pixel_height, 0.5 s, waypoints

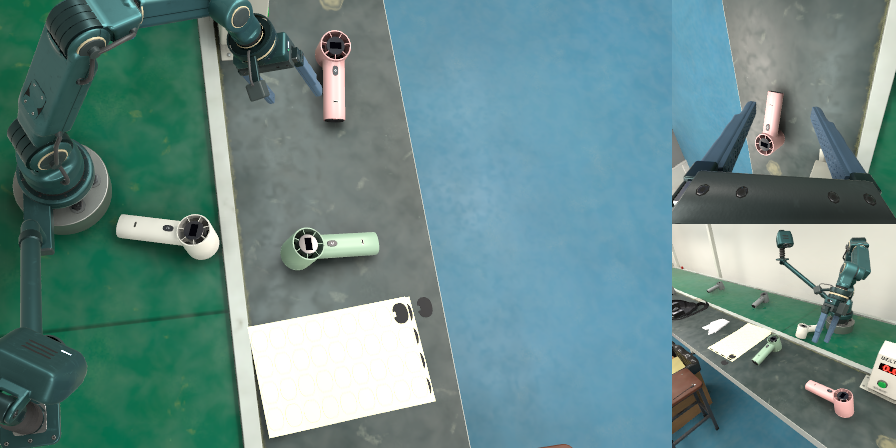R 92 1106 610, 44 90 0, -90 44 0, 69. Camera 1260, 14 93 33, 99 -14 0

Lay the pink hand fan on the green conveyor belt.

R324059110522501512500
